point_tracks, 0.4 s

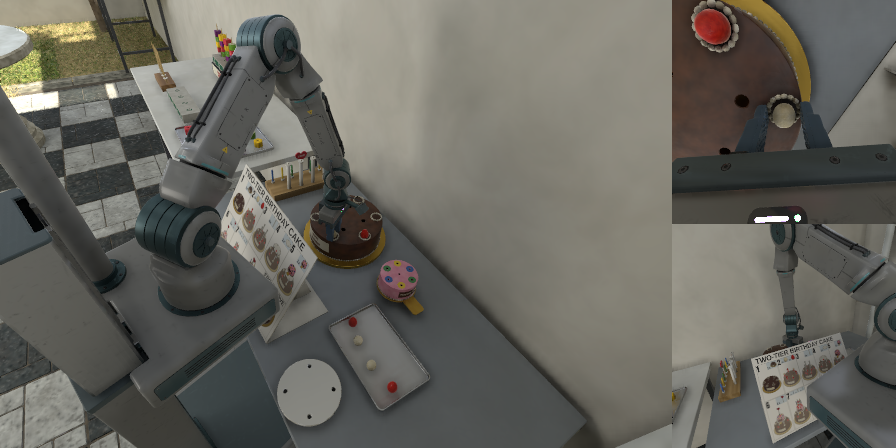R -8 27 1075, -5 71 70, -46 60 -65, 34. Base. Camera 882, 6 -71 -70
0: (334.3, 202.3, 0.991)
1: (336.5, 226.4, 1.092)
2: (328.3, 237.2, 1.057)
base: (0.000, 0.000, 0.000)

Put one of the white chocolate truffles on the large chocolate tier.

0: (335.7, 198.8, 0.973)
1: (337.9, 223.6, 1.074)
2: (329.6, 234.6, 1.039)
